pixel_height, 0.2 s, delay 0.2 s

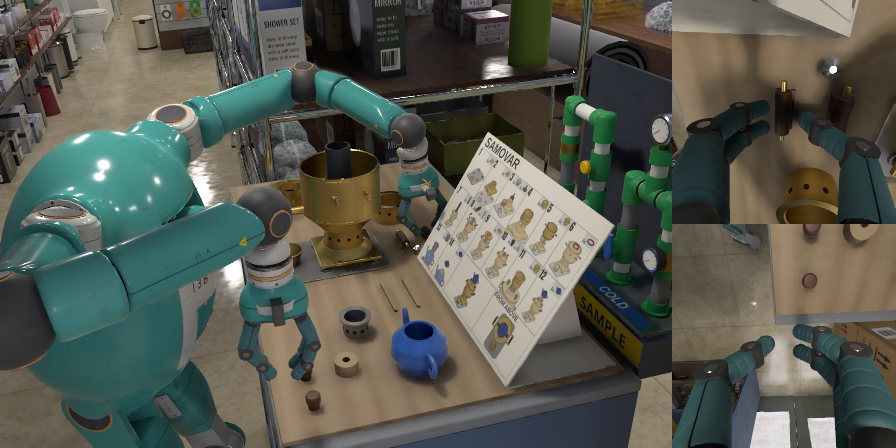R -113 585 703, 0 100 0, 97 0 23, 18, tips 0 -18 146, 12 17 147, -12 17 147. L 156 686 1274, 16 99 4, -96 17 -22, 28, tips 0 23 145, 12 -22 146, -12 -22 146. Base. Camera 727, -3 46 89, 100 7 0

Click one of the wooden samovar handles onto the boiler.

R282366143500500500499i500500500m500500500 L426230032500500500487t500492500i500506500m500506500
